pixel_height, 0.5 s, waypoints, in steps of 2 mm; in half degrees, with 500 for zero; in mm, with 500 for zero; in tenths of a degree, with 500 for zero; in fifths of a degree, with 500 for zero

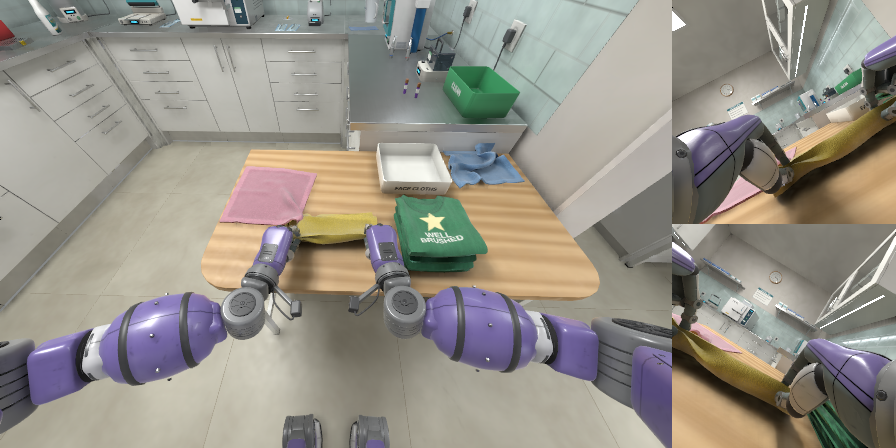R 80 468 327, -10 73 68, -3 -68 73, 0, tips 16 41 122, 16 58 125, 7 45 63, -10 44 55. L -101 468 322, 19 72 66, -5 68 -73, 0, tips 17 -40 122, 17 -59 125, 7 -45 63, -10 -43 56. Base. Head 0 52. Camera 1308, 0 78 62, 100 0 0

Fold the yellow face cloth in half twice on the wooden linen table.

R367243416506500500500t502514495i503484493m500500501r500499500 L295245416505500500500t500487495i502517493m500500501r500500500 B500500500
